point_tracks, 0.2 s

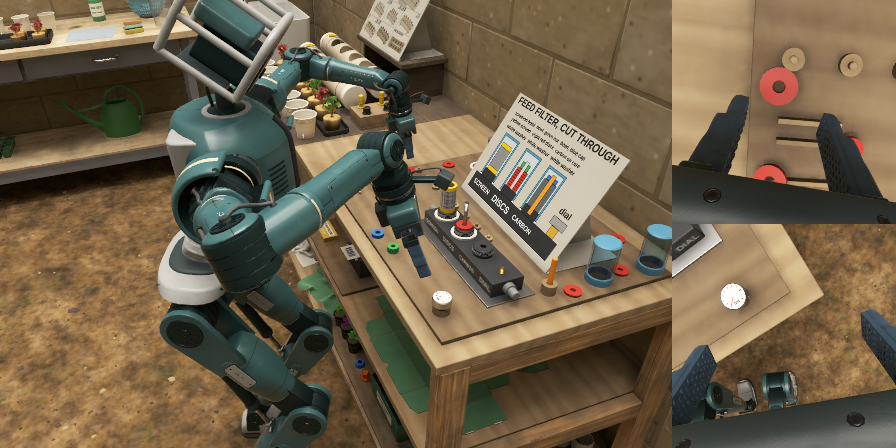R 150 45 996, 38 77 50, -2 55 -83, 110. L 210 -220 1659, 21 79 57, 20 54 -82, 53. Base. Camera 834, -4 -83 -55
0: (397.1, 194.3, 0.935)
1: (415.5, 227.8, 1.050)
2: (422.9, 271.0, 0.941)
10: (400.0, 112.3, 1.590)
11: (409.5, 154.3, 1.629)
12: (401.9, 143.7, 1.689)
base: (0.000, 0.000, 0.000)

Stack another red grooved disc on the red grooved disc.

0: (397.2, 194.5, 0.935)
1: (415.5, 228.0, 1.050)
2: (422.9, 271.2, 0.941)
10: (399.2, 112.7, 1.596)
11: (408.5, 154.5, 1.635)
12: (401.2, 143.9, 1.695)
